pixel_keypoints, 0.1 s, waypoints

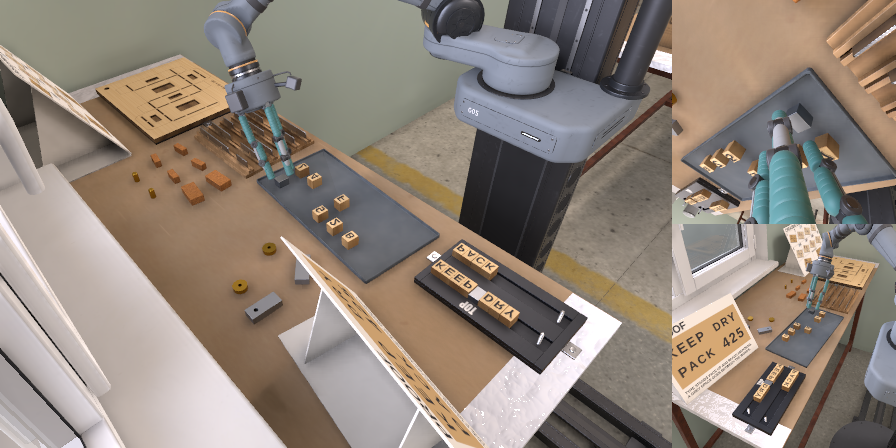R -115 -119 1038, 32 89 33, -53 -12 84, 42. Base. Camera 1474, -3 -73 -69

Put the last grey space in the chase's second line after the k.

R425347511452426510440424510 B500501500
